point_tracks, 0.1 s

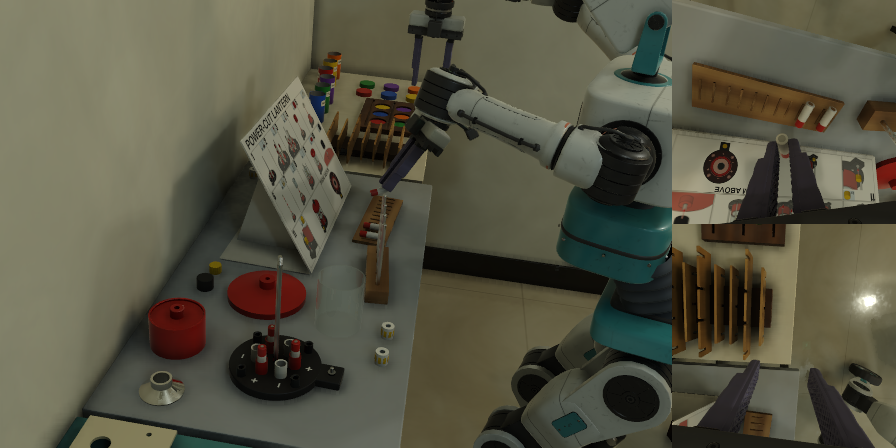R 230 -352 1892, -8 88 48, 97 18 -18, 58. L 114 -91 1677, -58 76 29, 21 49 -85, 13. Base. Camera 819, 7 -88 -48
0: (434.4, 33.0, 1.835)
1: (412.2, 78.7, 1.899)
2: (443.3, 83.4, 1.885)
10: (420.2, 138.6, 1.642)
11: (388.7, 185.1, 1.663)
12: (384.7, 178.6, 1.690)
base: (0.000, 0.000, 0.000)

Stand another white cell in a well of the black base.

0: (434.3, 33.0, 1.835)
1: (412.1, 78.7, 1.899)
2: (443.3, 83.4, 1.885)
10: (410.3, 129.6, 1.609)
11: (385.8, 180.9, 1.632)
12: (381.3, 177.0, 1.647)
